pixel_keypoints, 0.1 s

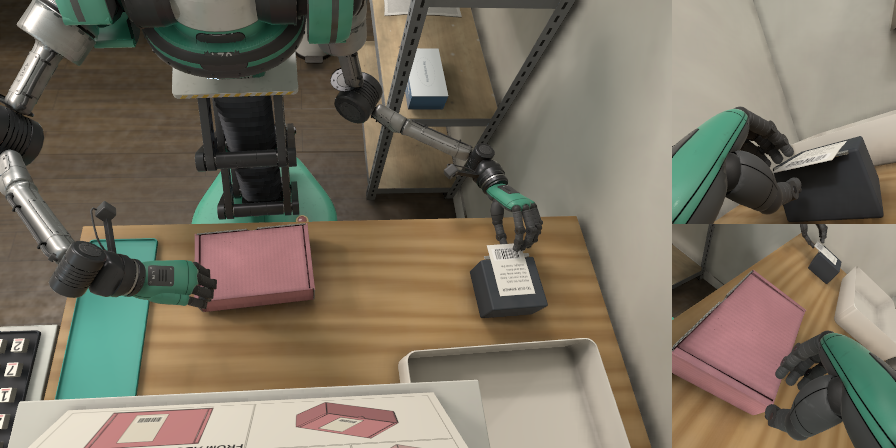R -276 116 803, -5 39 92, 99 -10 9, 31, tips 15 24 124, 21 70 125, 4 70 125, -13 70 122, -28 73 109. L 383 44 932, 6 100 5, -39 -2 92, 25, tips 14 -27 124, 21 -67 126, 4 -67 125, -13 -67 122, -28 -70 109. Base. Camera 1696, 5 -43 -90

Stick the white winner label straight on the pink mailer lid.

R334562500338592500369588500t500500500i500500500m500500501r500500500l500500500 L672453498667534493680535501t501495500i500506500m500505500r500505500l500505500 B500500500
